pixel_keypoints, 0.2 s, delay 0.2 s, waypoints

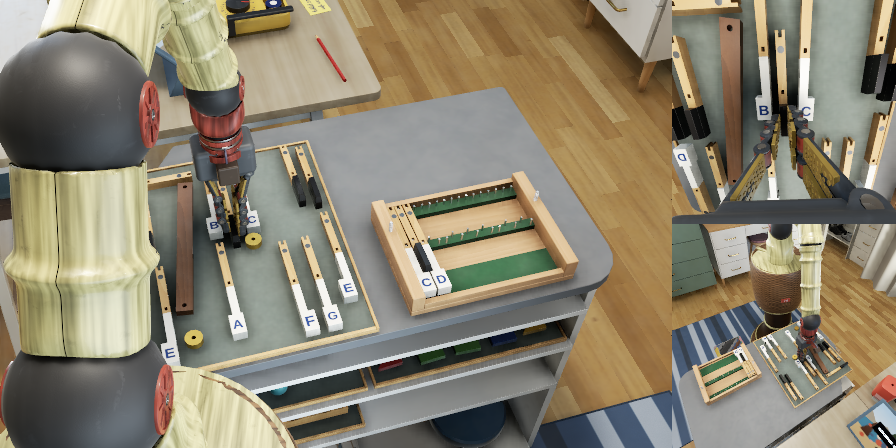R -172 -7 1324, -1 67 75, 96 -20 19, 10. Base. Camera 1754, 1 -66 -75

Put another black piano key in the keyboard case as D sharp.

R388393481388475483401472482
